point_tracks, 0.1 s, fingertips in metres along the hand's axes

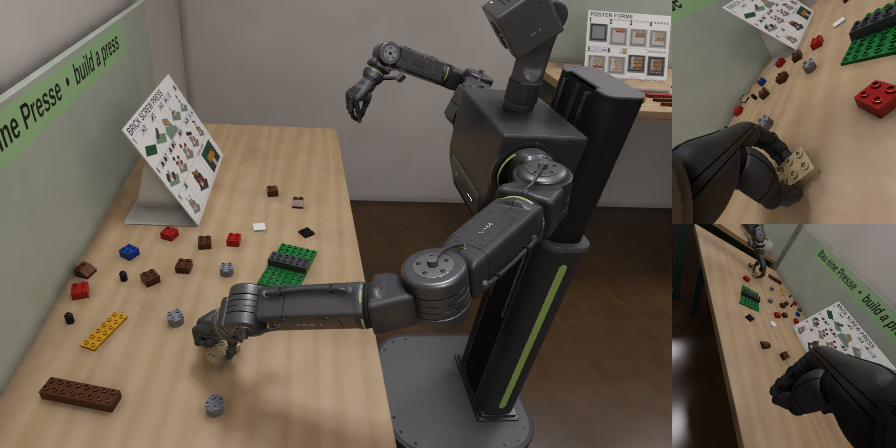R 68 -318 1435, -7 82 56, -77 31 -56, 0, tips 13 36 104, 20 41 105, 5 41 105, -8 34 55, -18 33 49. L -217 235 905, -8 83 56, 75 42 -51, 30, tips 12 -17 104, 20 -59 105, 5 -59 105, -8 -34 56, -18 -33 50. Base. Camera 737, 8 -83 -56
0: (361.7, 77.7, 1.368)
1: (359.9, 116.8, 1.441)
2: (355.0, 118.0, 1.430)
3 thumb: (0.013, 0.036, 0.104)
4 index: (0.020, 0.041, 0.105)
5 middle: (0.005, 0.041, 0.105)
6 ring: (-0.008, 0.034, 0.055)
7 little: (-0.018, 0.033, 0.049)
10: (217.0, 300.2, 0.838)
11: (228.9, 354.1, 0.892)
12: (212.5, 339.5, 0.918)
13 thumb: (0.012, -0.017, 0.104)
14 index: (0.020, -0.059, 0.105)
15 middle: (0.005, -0.059, 0.105)
16 ring: (-0.008, -0.034, 0.056)
17 little: (-0.018, -0.033, 0.050)
base: (0.000, 0.000, 0.000)

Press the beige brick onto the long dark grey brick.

3 thumb: (0.013, 0.038, 0.103)
4 index: (0.019, 0.040, 0.104)
5 middle: (0.005, 0.040, 0.104)
6 ring: (-0.008, 0.034, 0.052)
7 little: (-0.017, 0.033, 0.048)
10: (217.0, 300.3, 0.838)
11: (226.2, 351.8, 0.896)
12: (215.0, 341.9, 0.914)
13 thumb: (0.013, -0.027, 0.102)
14 index: (0.020, -0.054, 0.104)
15 middle: (0.005, -0.056, 0.104)
16 ring: (-0.008, -0.034, 0.055)
17 little: (-0.018, -0.033, 0.049)
